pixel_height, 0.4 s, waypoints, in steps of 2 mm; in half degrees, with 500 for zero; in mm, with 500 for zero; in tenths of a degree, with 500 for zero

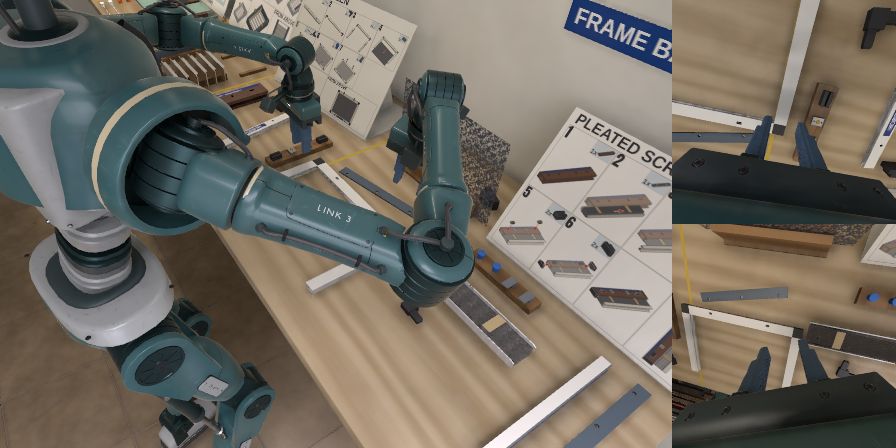R 141 575 695, -9 98 16, 81 17 -56, 40. L -76 643 918, 0 100 0, -54 0 84, 33. Base. Camera 1577, 0 70 71, 100 -1 0

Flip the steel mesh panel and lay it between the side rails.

R444122547535439499500 L300142467500501500500 B500500500
